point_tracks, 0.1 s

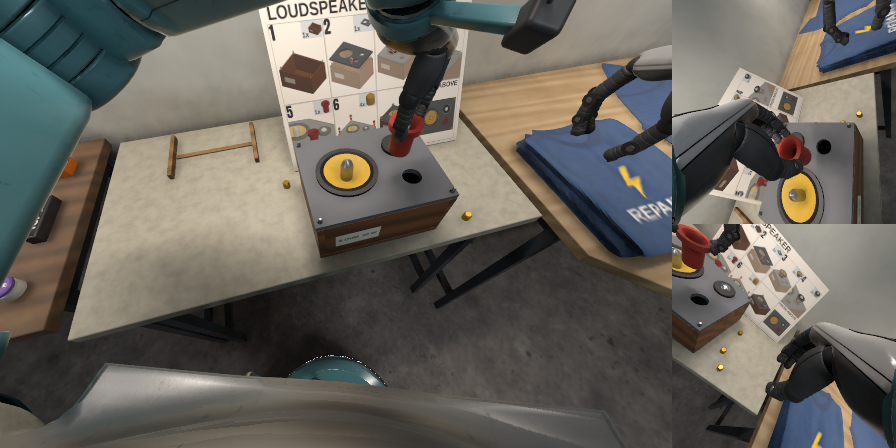R 348 -114 315, 0 51 86, -27 -83 49, 35, tips 15 22 124, 21 71 125, 4 72 126. L 96 -137 314, -1 52 85, -49 74 -46, 38, tips 15 -19 124, 21 -72 125, 4 -73 125. Base. Camera 425, 0 -51 -86
0: (728.4, 25.4, 0.212)
1: (617.2, 150.8, 0.302)
2: (583.4, 123.7, 0.329)
3: (0.015, 0.022, 0.124)
4: (0.021, 0.071, 0.125)
5: (0.004, 0.072, 0.126)
10: (445.2, -3.3, 0.211)
11: (400.6, 130.9, 0.301)
12: (416.3, 106.8, 0.327)
13: (0.015, -0.019, 0.124)
14: (0.021, -0.072, 0.125)
15: (0.004, -0.073, 0.125)
base: (0.000, 0.000, 0.000)

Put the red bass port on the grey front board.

0: (728.0, 25.9, 0.212)
1: (616.9, 151.1, 0.302)
2: (583.1, 123.9, 0.329)
3: (0.015, 0.021, 0.124)
4: (0.021, 0.072, 0.125)
5: (0.004, 0.071, 0.126)
10: (467.9, 24.2, 0.230)
11: (421.9, 139.5, 0.323)
12: (432.0, 121.7, 0.342)
13: (0.016, -0.039, 0.120)
14: (0.020, -0.060, 0.122)
15: (0.004, -0.066, 0.123)
